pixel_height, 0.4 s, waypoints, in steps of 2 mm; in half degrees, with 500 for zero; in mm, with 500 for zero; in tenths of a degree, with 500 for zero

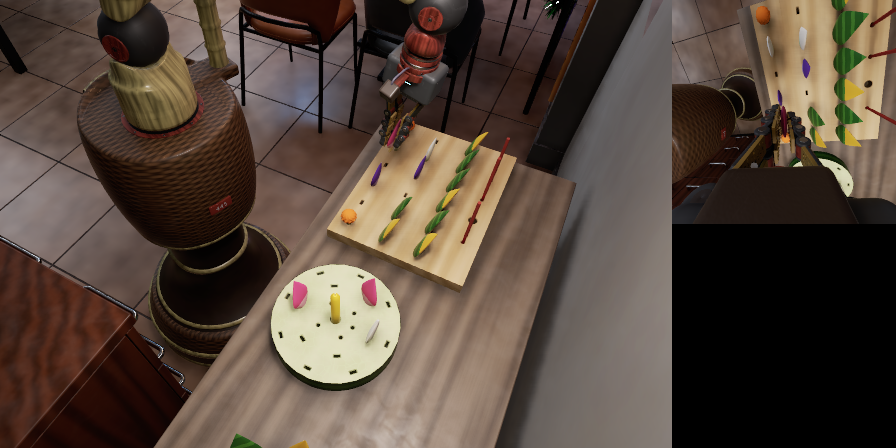R 105 630 687, -13 99 10, 80 16 -57, 10. Base. Camera 1640, -1 80 60, 100 1 0

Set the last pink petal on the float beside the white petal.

R376188508499540500501 B500500500
